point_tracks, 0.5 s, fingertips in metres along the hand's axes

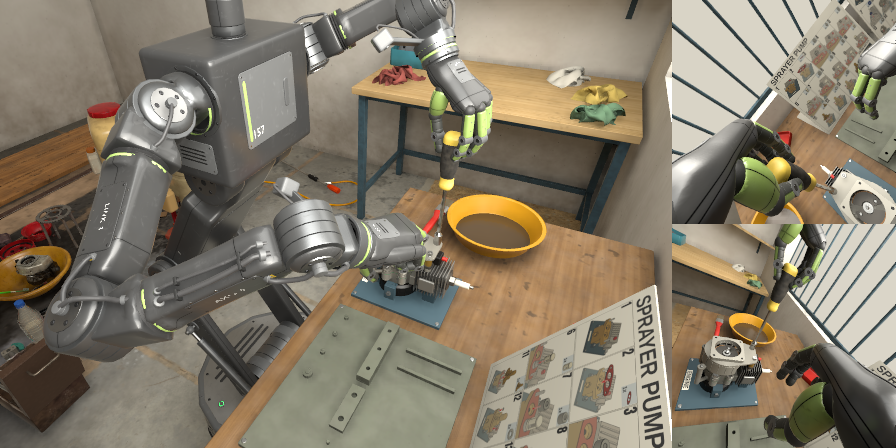R 81 59 645, 17 57 81, 82 -53 20, 46, tips 15 16 124, 24 77 126, 6 77 125, -10 40 66, -21 39 59. L 191 -124 708, 2 80 59, -63 -45 64, 19, tips 21 -29 124, 24 -63 125, 4 -63 126, -13 -57 122, -28 -58 109. Base. Camera 1476, -2 -80 -60
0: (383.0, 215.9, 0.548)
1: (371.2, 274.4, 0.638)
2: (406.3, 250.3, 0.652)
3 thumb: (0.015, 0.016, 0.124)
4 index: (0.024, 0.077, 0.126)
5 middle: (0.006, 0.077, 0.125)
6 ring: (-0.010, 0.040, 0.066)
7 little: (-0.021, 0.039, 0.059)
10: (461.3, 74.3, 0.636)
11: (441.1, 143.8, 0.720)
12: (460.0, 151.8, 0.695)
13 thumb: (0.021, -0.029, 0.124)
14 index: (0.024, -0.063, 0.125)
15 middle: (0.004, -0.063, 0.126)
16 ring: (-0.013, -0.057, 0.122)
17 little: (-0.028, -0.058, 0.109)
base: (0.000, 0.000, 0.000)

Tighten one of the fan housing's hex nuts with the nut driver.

0: (409.0, 215.1, 0.546)
1: (381.7, 262.2, 0.647)
2: (418.9, 240.4, 0.660)
3 thumb: (0.015, 0.015, 0.124)
4 index: (0.024, 0.078, 0.126)
5 middle: (0.006, 0.078, 0.125)
6 ring: (-0.010, 0.040, 0.065)
10: (461.8, 75.2, 0.636)
11: (443.6, 145.4, 0.716)
12: (456.4, 151.1, 0.699)
13 thumb: (0.021, -0.028, 0.124)
14 index: (0.025, -0.064, 0.125)
15 middle: (0.004, -0.064, 0.126)
16 ring: (-0.013, -0.058, 0.122)
17 little: (-0.028, -0.059, 0.109)
